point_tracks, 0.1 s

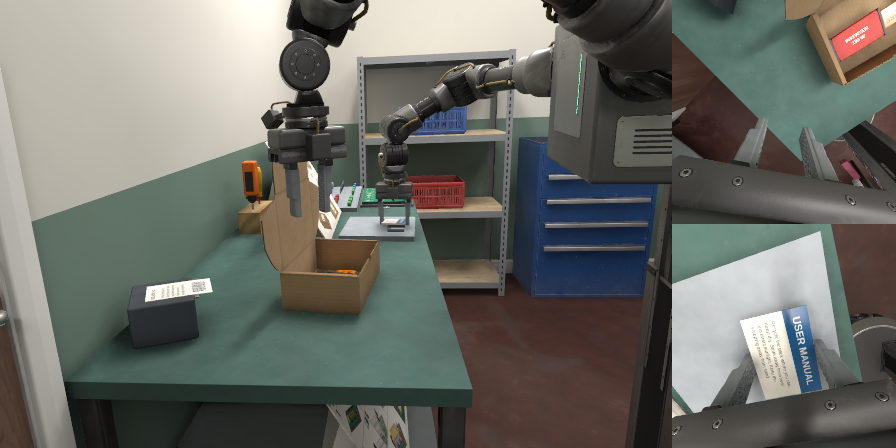R 184 -10 1512, 4 97 24, 97 2 -23, 69. L -40 -27 748, 3 97 25, 85 -16 50, 40. Base. Camera 396, -4 -97 -24
0: (393.2, 182.0, 1.483)
1: (379.5, 219.6, 1.522)
2: (407.8, 220.1, 1.502)
10: (305.6, 127.1, 0.718)
11: (326.0, 202.8, 0.763)
12: (292.1, 208.2, 0.733)
base: (0.000, 0.000, 0.000)

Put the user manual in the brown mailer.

0: (393.2, 179.8, 1.481)
1: (380.7, 217.4, 1.519)
2: (406.5, 217.8, 1.500)
10: (305.5, 127.1, 0.718)
11: (326.0, 202.8, 0.763)
12: (292.0, 208.2, 0.733)
